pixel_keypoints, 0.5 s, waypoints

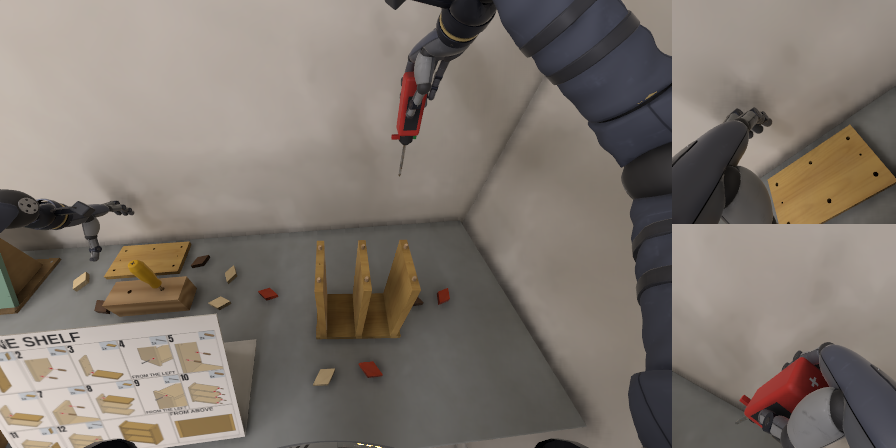R 149 -225 465, 0 68 73, -7 -73 68, 34, tips 25 29 122, 23 79 125, 4 78 125, -12 65 120, -27 73 109. L -603 35 660, 1 71 71, 9 71 -70, 96, tips 15 36 106, 21 -129 107, 4 -130 108, -13 -130 105, -31 -125 83. Base. Head 0 47. Camera 670, 0 -68 -73

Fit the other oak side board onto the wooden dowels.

R594206496579330509573318486t501546472i498464489m501488497r500500500l500500500 L280502637296564629313520614t500500500i500500500r500500500l500500500 B500500500
